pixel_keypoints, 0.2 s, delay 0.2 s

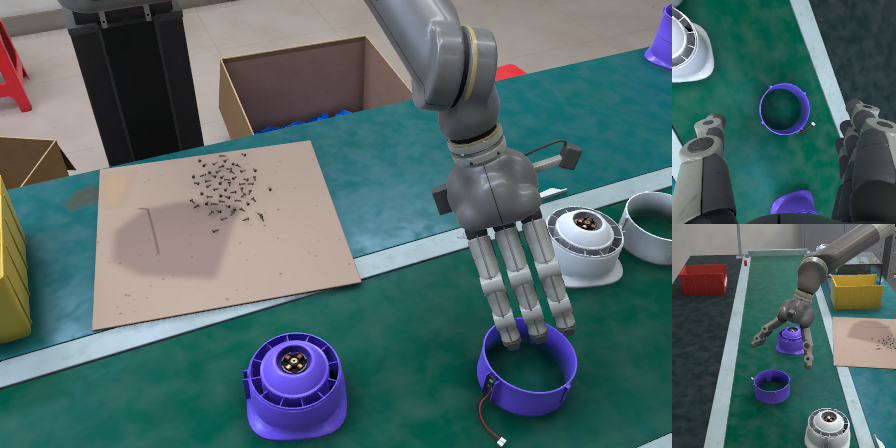R 227 66 789, 38 82 43, -8 49 -87, 152, tips 0 -92 176, 30 90 178, 0 90 178, -30 90 178. Camera 739, 0 -74 -68

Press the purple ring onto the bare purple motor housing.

R663541527716585494683729540t500500500i500500500m500500500r500500500
